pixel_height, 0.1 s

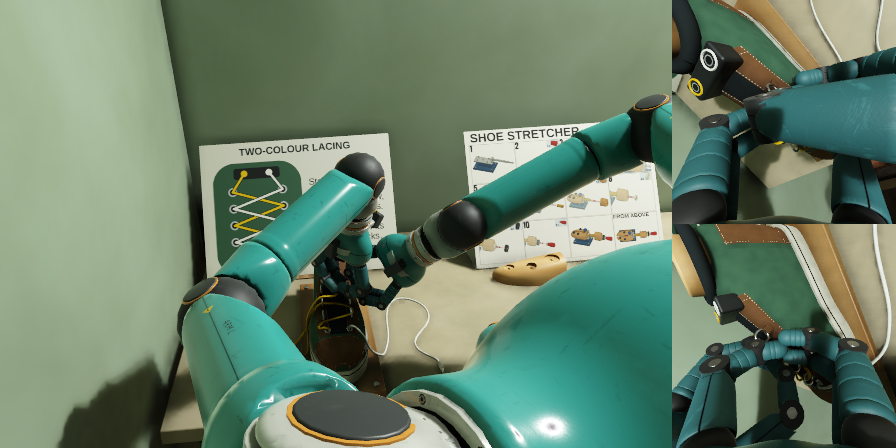R 5 505 793, -71 63 32, 54 78 -32, 0, tips 0 -5 127, 12 3 129, -12 6 130. L -20 499 779, -17 95 26, 70 30 -65, 0, tips 0 7 130, 12 -5 131, -12 -1 131. Base. Camera 613, -2 44 90, 100 5 0

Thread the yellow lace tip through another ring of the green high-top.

R352286107t500503498i500497498m500494497 L338287115t500498499i500503498m500502499 B500500500
